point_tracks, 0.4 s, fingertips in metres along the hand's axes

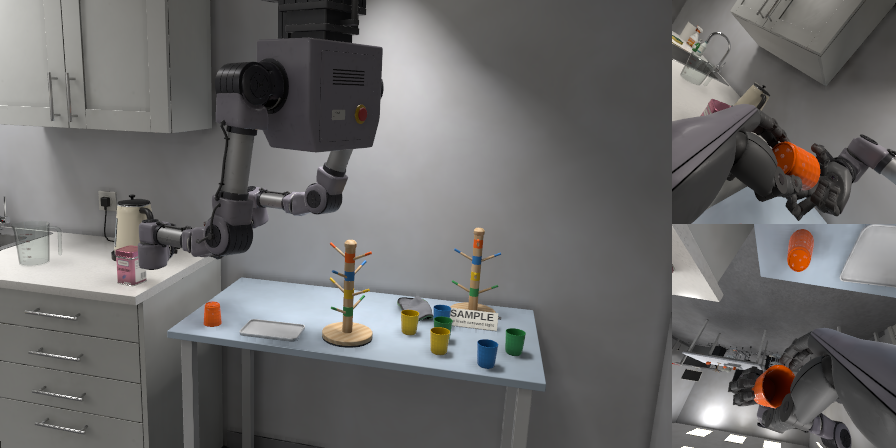R -402 42 1876, -64 -15 -75, 5 97 -23, 69, tips 15 6 124, 24 89 125, 5 91 125, -11 40 65, -27 38 60. L -441 41 1827, 64 2 77, 72 33 -61, 42, tips 15 -17 125, 23 -74 126, 5 -74 126, -12 -43 56, -28 -40 51. Base. Camera 1568, 3 -98 -22
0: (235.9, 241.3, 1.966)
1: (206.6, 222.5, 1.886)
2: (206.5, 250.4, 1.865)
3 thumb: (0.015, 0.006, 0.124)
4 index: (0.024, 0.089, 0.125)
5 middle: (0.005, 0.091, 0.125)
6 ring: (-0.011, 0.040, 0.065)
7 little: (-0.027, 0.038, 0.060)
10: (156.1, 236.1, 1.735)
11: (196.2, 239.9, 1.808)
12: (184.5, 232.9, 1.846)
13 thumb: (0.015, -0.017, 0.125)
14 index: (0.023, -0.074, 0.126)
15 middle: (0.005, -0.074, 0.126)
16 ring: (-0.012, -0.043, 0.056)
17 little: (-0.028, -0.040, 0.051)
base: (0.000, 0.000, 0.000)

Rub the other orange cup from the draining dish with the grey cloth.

0: (234.1, 241.2, 1.961)
1: (204.7, 222.5, 1.881)
2: (204.6, 250.4, 1.861)
3 thumb: (0.015, 0.005, 0.124)
4 index: (0.024, 0.087, 0.125)
5 middle: (0.005, 0.088, 0.125)
6 ring: (-0.011, 0.040, 0.067)
7 little: (-0.027, 0.038, 0.059)
10: (156.0, 236.0, 1.735)
11: (194.7, 239.0, 1.813)
12: (185.9, 233.7, 1.842)
13 thumb: (0.019, -0.051, 0.116)
14 index: (0.022, -0.057, 0.122)
15 middle: (0.005, -0.058, 0.120)
